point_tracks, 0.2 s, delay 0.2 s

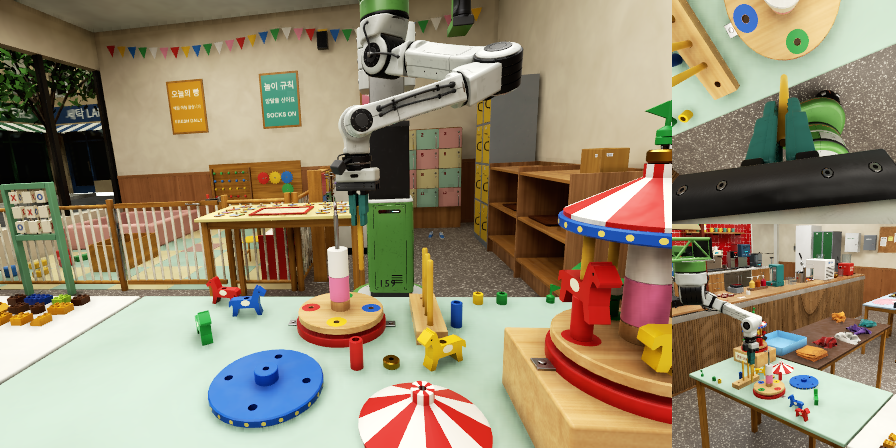R 56 -10 863, 5 98 19, -93 -2 36, 11. Base. Camera 382, -5 -98 -20
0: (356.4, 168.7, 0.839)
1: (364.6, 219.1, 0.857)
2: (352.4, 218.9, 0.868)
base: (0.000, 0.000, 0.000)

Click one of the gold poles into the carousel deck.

0: (310.1, 172.0, 0.776)
1: (318.2, 226.1, 0.797)
2: (309.5, 226.1, 0.802)
